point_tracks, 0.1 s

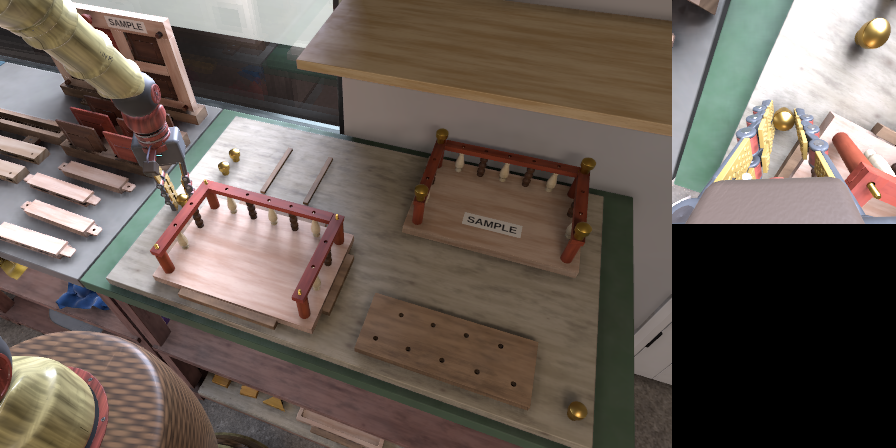R -352 -62 1066, 5 63 77, 99 -15 6, 25. Camera 1623, -5 -63 -77
0: (163.1, 156.9, 0.973)
1: (170.7, 197.4, 1.065)
2: (190.5, 194.6, 1.067)

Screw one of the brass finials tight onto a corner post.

0: (162.3, 155.7, 0.970)
1: (172.5, 196.0, 1.062)
2: (187.6, 193.8, 1.064)
